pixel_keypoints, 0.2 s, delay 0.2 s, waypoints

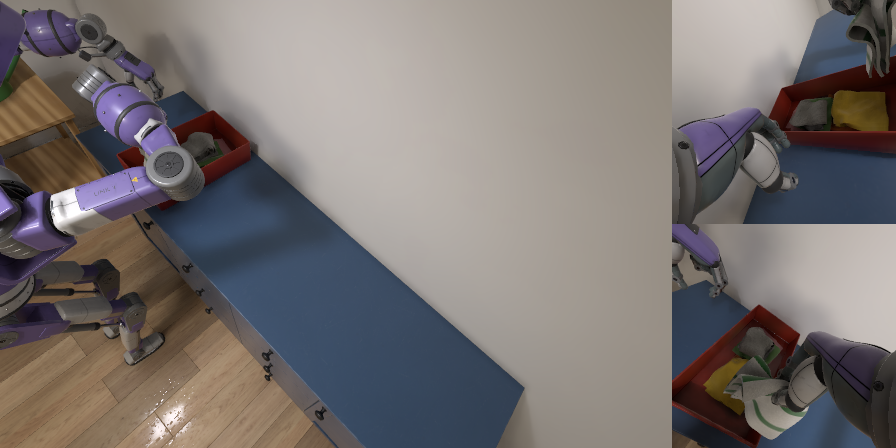R -531 -252 957, -25 60 76, 64 -48 60, 5, tips 15 27 125, 22 48 125, 7 47 125, -10 43 56. L -650 -444 1137, -16 53 84, -98 -15 -10, 40, tips 15 -19 124, 24 -75 125, 6 -75 125, -10 -40 66. Base. Camera 1000, 16 -53 -83

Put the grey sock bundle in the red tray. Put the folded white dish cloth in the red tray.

R305313521311368524317365518t503527491i498488495m498490494r500499501 L293257503299302506312309500t500500500i500499500m500500500r500500500 B500500500
